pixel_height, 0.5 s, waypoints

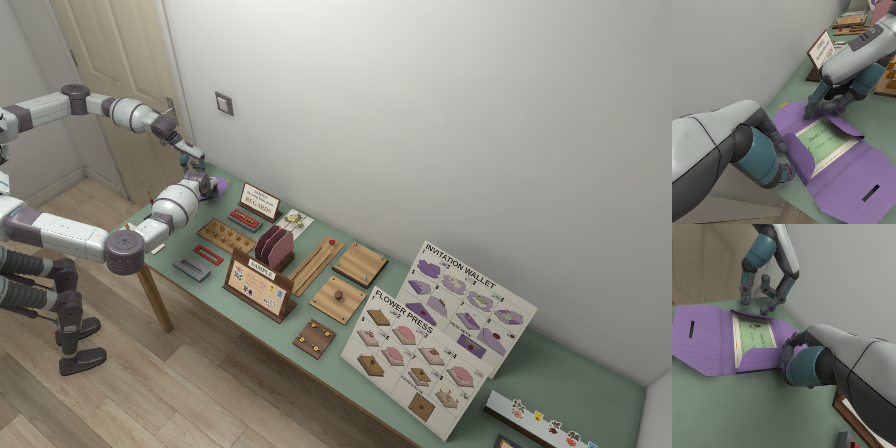R -503 1454 1482, 1 100 1, 20 -1 98, 0, tips 44 96 117, 40 136 150, 7 50 81. L -606 1431 1629, -4 95 -31, -97 -11 -20, 12, tips 21 -35 154, 23 -80 155, 9 -54 93. Base. Camera 1466, 3 73 68, 100 -4 0

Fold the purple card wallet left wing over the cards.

R211200008498500500500t500500500i500497501m500499500 L195177032525517504501t500500500i500498500m500501500
